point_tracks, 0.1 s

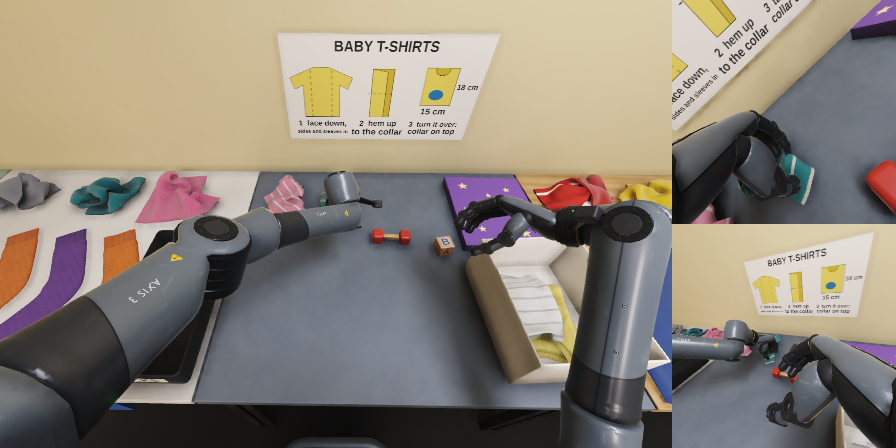R 256 21 548, -70 52 49, -9 -75 66, 50, tips 16 14 123, 27 80 124, 6 80 125, -16 80 121. L 45 -40 875, 0 62 79, -16 78 -61, 40, tips 17 -18 124, 26 -75 124, 6 -75 125, -15 -75 121. Base. Head 0 49. Camera 658, 0 -66 -75
0: (535.7, 198.7, 0.489)
1: (477.4, 248.8, 0.526)
2: (462.8, 220.5, 0.571)
3: (0.016, 0.014, 0.123)
4: (0.027, 0.080, 0.124)
5: (0.006, 0.080, 0.125)
6: (-0.016, 0.080, 0.121)
10: (351.5, 180.8, 0.781)
11: (348.5, 217.4, 0.857)
12: (351.0, 202.4, 0.894)
13: (0.017, -0.018, 0.124)
14: (0.026, -0.075, 0.124)
15: (0.006, -0.075, 0.125)
16: (-0.015, -0.075, 0.121)
base: (0.000, 0.000, 0.000)
head: (0.002, 0.850)

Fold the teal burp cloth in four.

0: (535.6, 198.7, 0.489)
1: (477.3, 248.8, 0.526)
2: (462.8, 220.4, 0.571)
4: (0.026, 0.079, 0.124)
5: (0.006, 0.079, 0.125)
6: (-0.015, 0.080, 0.121)
10: (351.4, 181.5, 0.783)
11: (348.5, 218.0, 0.859)
12: (351.0, 203.0, 0.896)
head: (0.000, 0.850)
